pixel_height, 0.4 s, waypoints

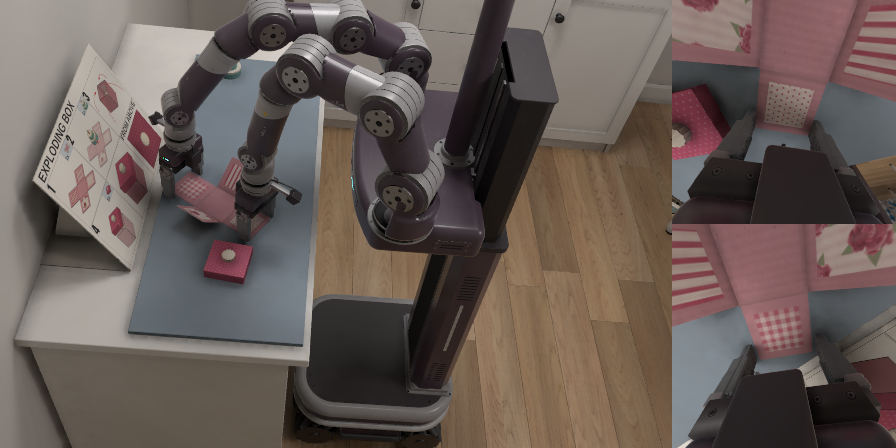R -236 1291 1208, -1 100 0, -55 0 -83, 85. L -59 1291 1092, 0 100 0, 55 0 84, 77. Base. Camera 1315, 7 76 65, 100 -9 0

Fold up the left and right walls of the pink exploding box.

R183180022500500500501 L254217039484500476497 B500500500
